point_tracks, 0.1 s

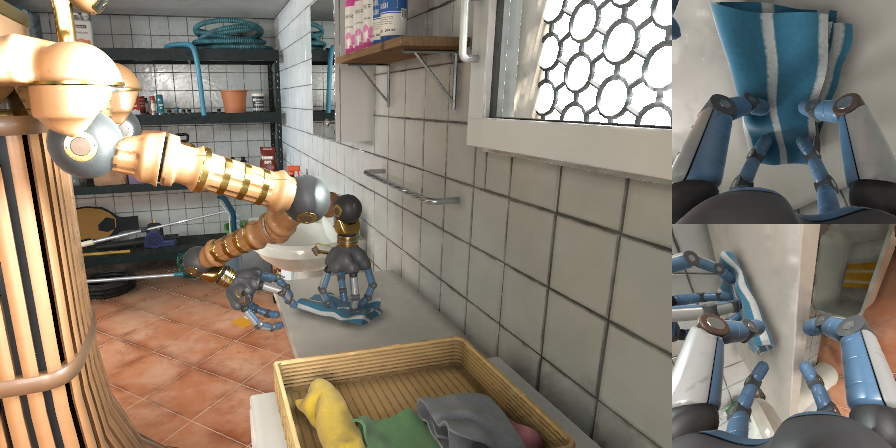R -156 248 1411, 78 52 35, -59 41 70, 80, tips 0 -50 179, 50 0 179, 0 50 179, -49 0 179. L 35 231 1408, 1 97 25, -25 -24 94, 64, tips 0 42 179, 42 0 178, 0 -42 179, -42 0 179. Base. Camera 611, -1 -97 -25
0: (247.3, 288.4, 1.369)
1: (290.8, 302.8, 1.376)
2: (273.3, 312.7, 1.445)
3: (0.000, -0.050, 0.179)
4: (0.050, 0.000, 0.179)
5: (0.000, 0.050, 0.179)
6: (-0.049, 0.000, 0.179)
10: (346.7, 263.2, 1.378)
11: (343.1, 296.6, 1.447)
12: (350.9, 307.9, 1.369)
13: (0.000, 0.042, 0.179)
14: (0.042, 0.000, 0.178)
15: (0.000, -0.042, 0.179)
16: (-0.042, 0.000, 0.179)
base: (0.000, 0.000, 0.000)

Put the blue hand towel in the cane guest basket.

0: (247.4, 288.4, 1.369)
1: (290.8, 302.8, 1.376)
2: (273.4, 312.7, 1.445)
4: (0.049, 0.000, 0.179)
10: (348.4, 262.7, 1.387)
11: (343.1, 296.1, 1.456)
12: (354.7, 307.0, 1.379)
13: (0.000, 0.043, 0.179)
16: (-0.043, 0.001, 0.179)
